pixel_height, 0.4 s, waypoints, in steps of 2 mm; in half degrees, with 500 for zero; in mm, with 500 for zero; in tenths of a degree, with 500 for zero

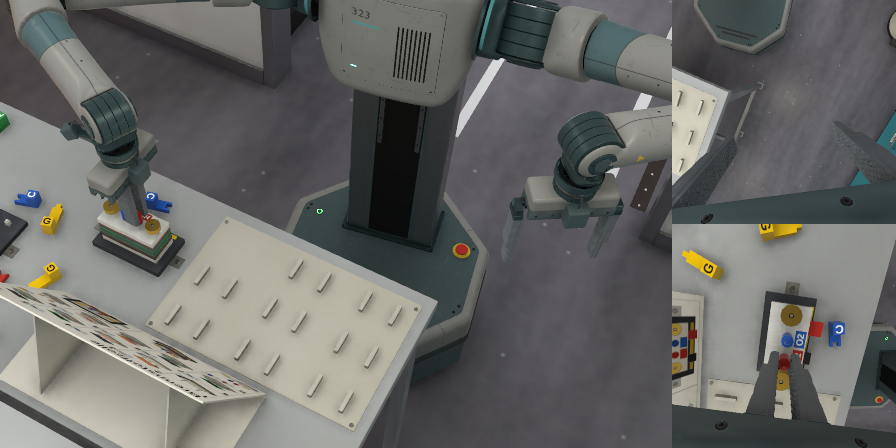R -330 1321 961, 1 100 0, 47 -1 88, 14. L 365 1188 802, 0 100 0, 100 0 8, 128. Base. Camera 2279, 2 81 58, 100 -2 0

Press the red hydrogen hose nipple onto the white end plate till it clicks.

R136216475500500500493 L549249546 B501500500
